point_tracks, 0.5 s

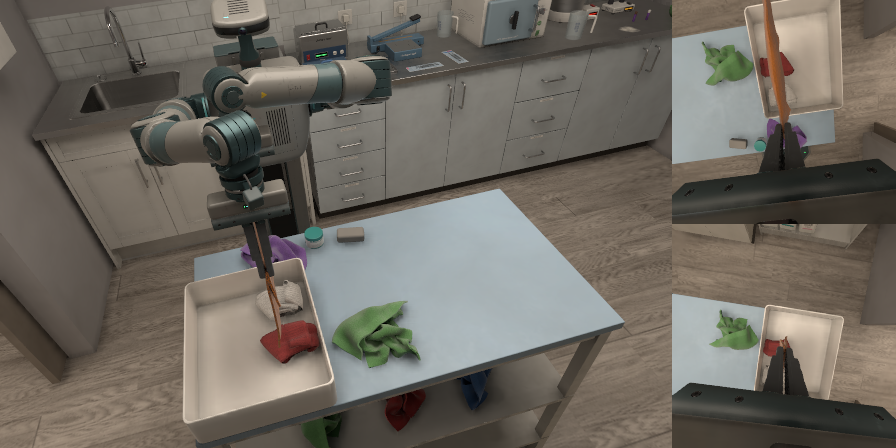R -131 84 798, 11 83 55, -96 22 -15, 4. L -183 -52 958, 7 75 66, -97 22 -14, 4. Base. Camera 1761, -7 -75 -66
0: (250.7, 213.8, 0.732)
1: (271.1, 266.5, 0.800)
2: (258.3, 269.6, 0.796)
10: (241.5, 153.6, 0.879)
11: (247.8, 200.7, 0.956)
12: (258.6, 198.4, 0.959)
base: (0.000, 0.000, 0.000)

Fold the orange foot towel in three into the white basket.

0: (251.1, 213.6, 0.732)
1: (270.3, 266.7, 0.799)
2: (259.7, 269.2, 0.796)
10: (241.8, 153.5, 0.879)
11: (249.1, 200.4, 0.956)
12: (258.0, 198.5, 0.959)
base: (0.000, -0.079, -0.001)
